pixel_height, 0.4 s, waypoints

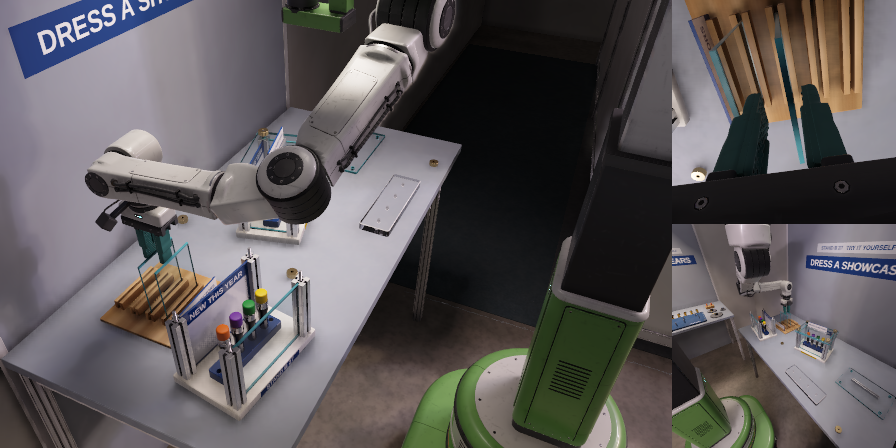R -347 759 885, 0 100 0, -91 0 41, 28. Base. Camera 906, 1 61 79, 100 -1 0

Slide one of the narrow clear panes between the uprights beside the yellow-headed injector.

R157256134500500500500 B500500500
